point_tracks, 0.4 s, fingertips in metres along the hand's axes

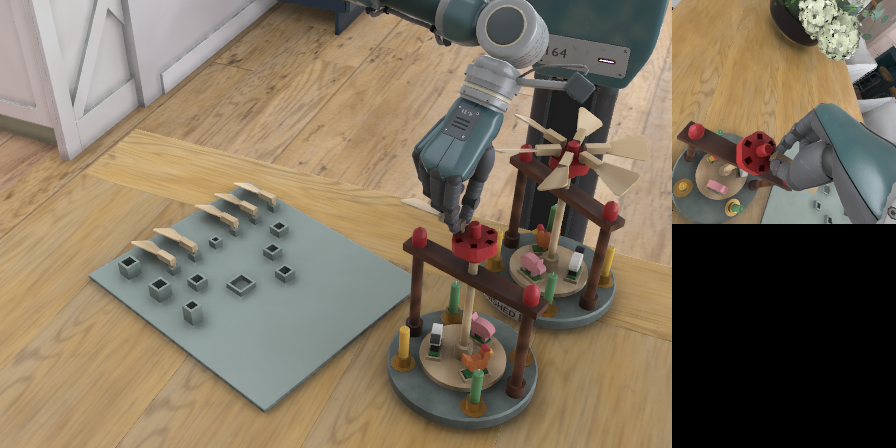R 146 -7 1009, 3 80 60, -69 46 -56, 0, tips 17 36 124, 17 57 126, 7 45 62, -10 43 56, -22 41 51. Base. Camera 869, 0 -79 -62
0: (463.4, 130.4, 0.936)
1: (462.7, 213.5, 1.014)
2: (452.5, 221.1, 1.003)
3 thumb: (0.017, 0.036, 0.124)
4 index: (0.017, 0.057, 0.126)
5 middle: (0.007, 0.045, 0.062)
6 ring: (-0.010, 0.043, 0.056)
7 little: (-0.022, 0.041, 0.051)
base: (0.000, 0.000, 0.000)

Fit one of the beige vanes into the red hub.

0: (460.1, 133.8, 0.943)
1: (461.8, 217.5, 1.018)
2: (451.6, 225.0, 1.007)
3 thumb: (0.019, 0.050, 0.119)
4 index: (0.019, 0.041, 0.120)
6 ring: (-0.010, 0.043, 0.055)
7 little: (-0.021, 0.041, 0.052)
